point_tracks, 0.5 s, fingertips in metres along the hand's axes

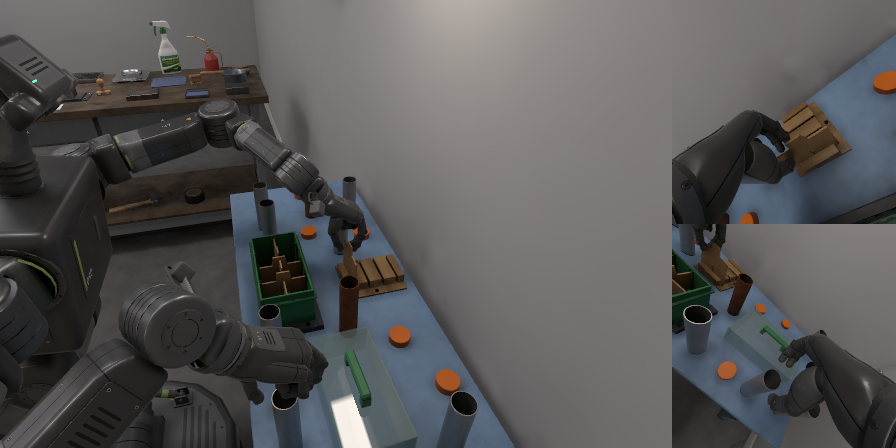R -73 221 536, 0 82 57, 91 -24 35, 51, tips 15 13 124, 24 80 126, 6 80 125, -10 41 66, -22 39 59. L 25 50 919, 0 82 57, -97 15 -21, 15, tips 15 -32 124, 24 -61 125, 6 -62 125, -10 -40 66, -21 -39 59. Base. Camera 659, 0 -82 -57
0: (273.4, 326.0, 0.467)
1: (255.7, 395.1, 0.523)
2: (305.7, 375.0, 0.548)
3 thumb: (0.015, 0.013, 0.124)
4 index: (0.024, 0.080, 0.126)
5 middle: (0.006, 0.080, 0.125)
6 ring: (-0.010, 0.041, 0.066)
7 little: (-0.022, 0.039, 0.059)
10: (346.6, 200.7, 0.850)
11: (338.6, 245.4, 0.916)
12: (352.8, 243.1, 0.923)
13 thumb: (0.015, -0.032, 0.124)
14 index: (0.024, -0.061, 0.125)
15 middle: (0.006, -0.062, 0.125)
16 ring: (-0.010, -0.040, 0.066)
17 little: (-0.021, -0.039, 0.059)
base: (0.000, 0.000, 0.000)

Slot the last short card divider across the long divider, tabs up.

0: (273.5, 326.0, 0.467)
1: (255.7, 395.2, 0.523)
2: (305.9, 375.0, 0.548)
7 little: (-0.021, 0.039, 0.059)
10: (346.5, 203.5, 0.854)
11: (339.6, 247.7, 0.920)
12: (351.6, 245.7, 0.926)
13 thumb: (0.015, -0.035, 0.124)
14 index: (0.024, -0.057, 0.125)
15 middle: (0.006, -0.059, 0.125)
17 little: (-0.021, -0.039, 0.060)
